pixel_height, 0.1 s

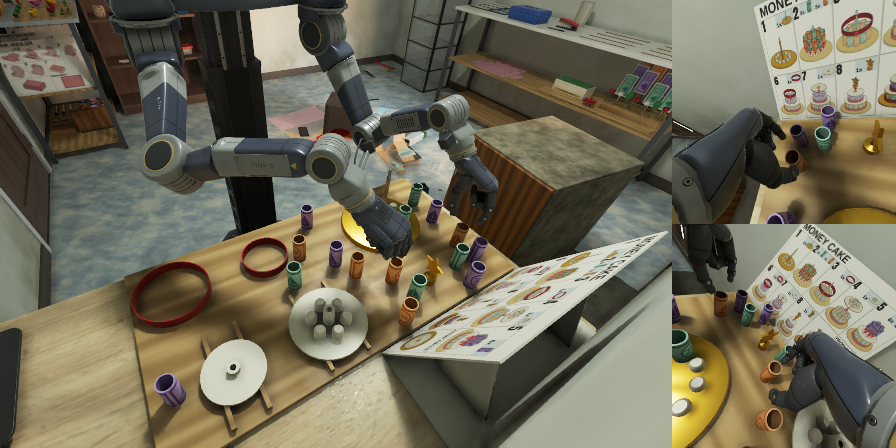R 131 493 455, 11 99 12, 88 -3 -48, 29, tips 15 16 124, 15 77 126, 6 43 74, -10 40 66, -22 39 59. L 334 494 568, -10 97 -24, -88 4 48, 29, tips 15 -16 124, 15 -77 125, 7 -44 75, -10 -40 66, -21 -39 60. Base. Camera 607, 3 69 73, 100 -5 0

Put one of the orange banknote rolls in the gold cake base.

R396249113508500495501t500500500i500500500m500500500r500500500l500500500 L467214114500500500501t500500500i500500500m500500500r500500500l500500500 B500500500
